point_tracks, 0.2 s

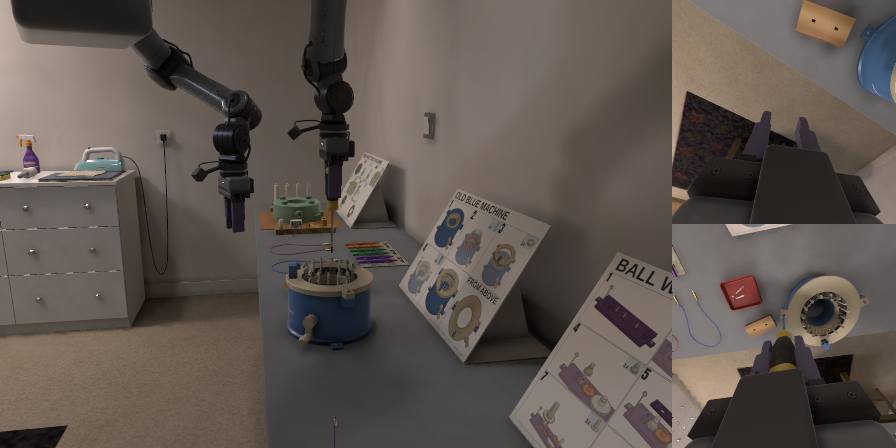R -7 -75 1137, -1 97 23, 20 23 -95, 30. L -246 3 1217, -1 97 23, 50 20 -84, 36. Base. Camera 473, 1 -97 -23
0: (332.5, 137.0, 1.109)
1: (329.9, 188.4, 1.161)
2: (334.1, 192.1, 1.113)
10: (232.2, 175.4, 1.190)
11: (238.1, 226.6, 1.193)
12: (230.5, 222.0, 1.241)
base: (0.000, 0.000, 0.000)

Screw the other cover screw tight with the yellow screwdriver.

0: (332.5, 141.7, 1.110)
1: (331.2, 194.0, 1.148)
2: (332.9, 195.5, 1.129)
10: (232.2, 175.4, 1.190)
11: (238.0, 226.6, 1.193)
12: (230.5, 221.9, 1.241)
